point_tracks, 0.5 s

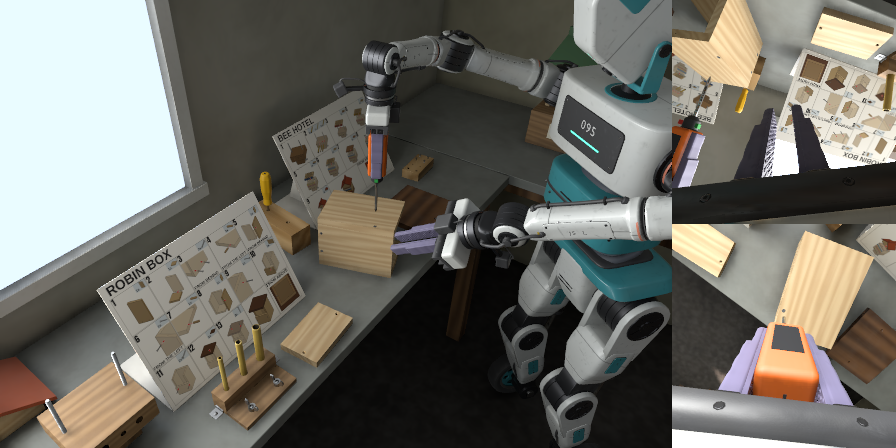R 96 -131 1250, 2 79 61, 13 -60 79, 42. L 133 39 1112, -66 15 74, -33 82 -46, 20. Base. Camera 985, -1 -79 -61
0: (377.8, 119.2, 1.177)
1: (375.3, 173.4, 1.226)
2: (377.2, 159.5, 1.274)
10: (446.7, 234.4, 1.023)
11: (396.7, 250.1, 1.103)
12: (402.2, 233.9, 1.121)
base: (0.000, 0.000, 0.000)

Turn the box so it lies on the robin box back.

0: (378.0, 118.8, 1.177)
1: (375.5, 171.9, 1.229)
2: (377.2, 160.2, 1.270)
10: (462.2, 241.8, 1.048)
11: (408.2, 258.3, 1.116)
12: (412.0, 233.3, 1.136)
